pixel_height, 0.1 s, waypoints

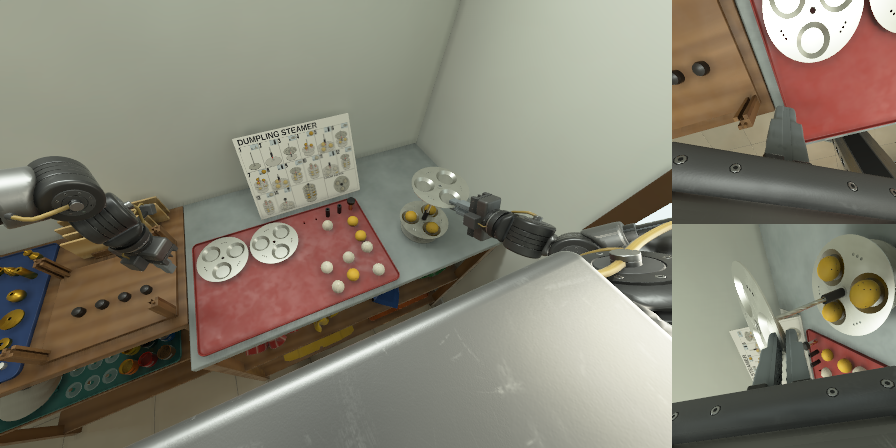R 341 529 448, -33 46 82, 17 89 -43, 7. L -423 559 265, 0 100 0, 99 0 -14, 0. Base. Head -22 54. Camera 746, 0 81 58, 100 0 0

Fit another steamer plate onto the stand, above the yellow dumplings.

R452206207501500500493 L168267187500500500501 B500500500 E496499
